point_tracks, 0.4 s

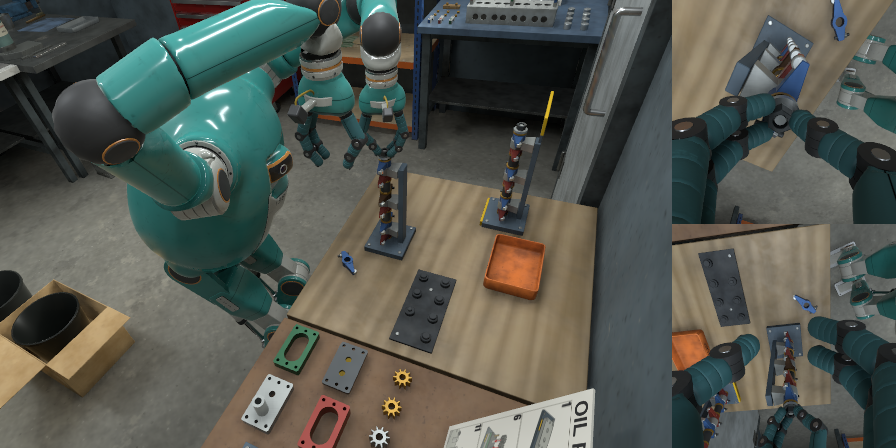R -3 -112 712, 11 73 68, -87 -26 42, 34, tips 0 -26 146, 12 25 147, -12 25 147. L 101 -160 903, 10 74 67, -100 8 5, 10, tips 0 12 145, 12 -14 146, -12 -15 147. Base. Camera 780, -10 -73 -68
0: (324.0, 88.7, 0.631)
1: (347.1, 159.4, 0.700)
2: (319.4, 153.1, 0.723)
3: (0.000, -0.026, 0.146)
4: (0.012, 0.025, 0.147)
5: (-0.012, 0.025, 0.147)
10: (381.0, 94.6, 0.823)
11: (375.3, 148.1, 0.904)
12: (389.3, 146.9, 0.902)
13: (0.000, 0.012, 0.145)
14: (0.012, -0.014, 0.146)
15: (-0.012, -0.015, 0.147)
base: (0.000, 0.000, 0.000)

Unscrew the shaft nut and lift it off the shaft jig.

0: (323.7, 88.5, 0.631)
1: (347.0, 159.2, 0.700)
2: (319.1, 152.8, 0.723)
10: (381.7, 94.7, 0.821)
11: (380.4, 149.9, 0.896)
12: (385.4, 145.3, 0.907)
13: (0.000, 0.002, 0.140)
14: (0.012, -0.004, 0.142)
15: (-0.012, -0.003, 0.143)
